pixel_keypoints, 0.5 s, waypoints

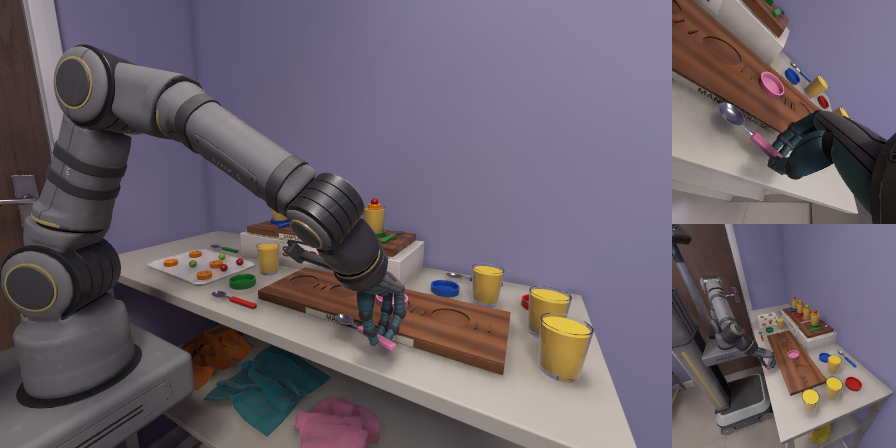R 62 155 438, 0 98 21, 77 -13 62, 8, tips 13 28 104, 20 48 105, 6 48 105. Base. Camera 283, 0 -98 -21

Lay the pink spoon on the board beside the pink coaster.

R565505573554621590567621551t501511497i499494498m499495497 B500500500
